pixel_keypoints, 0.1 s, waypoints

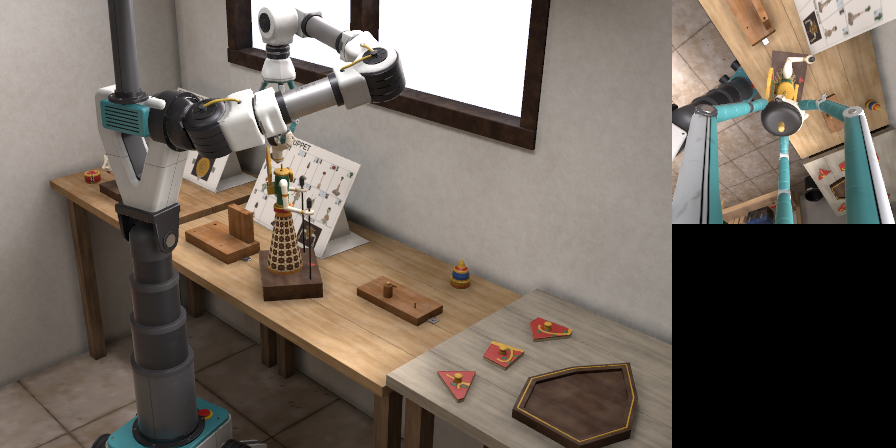R -144 -230 2120, 0 91 41, 96 12 -25, 52, tips 0 -33 199, 25 15 199, -29 17 199. Base. Camera 1104, 0 -91 -42

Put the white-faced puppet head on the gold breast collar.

R444299503435365502456368504t500512498i485491496m518489495 B500500500
